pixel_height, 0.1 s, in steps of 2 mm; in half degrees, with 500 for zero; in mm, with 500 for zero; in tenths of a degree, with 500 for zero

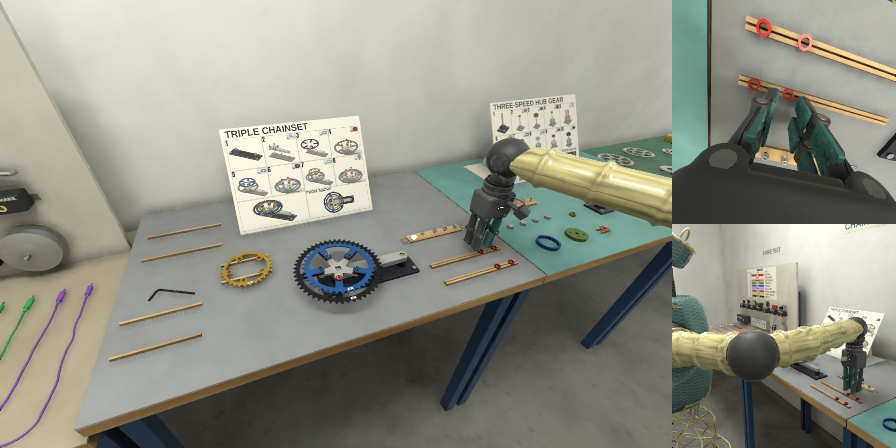R 381 495 609, 0 100 0, -94 0 -33, 25. Base. Camera 1384, 0 59 81, 100 0 0

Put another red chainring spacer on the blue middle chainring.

R477239442500500500496
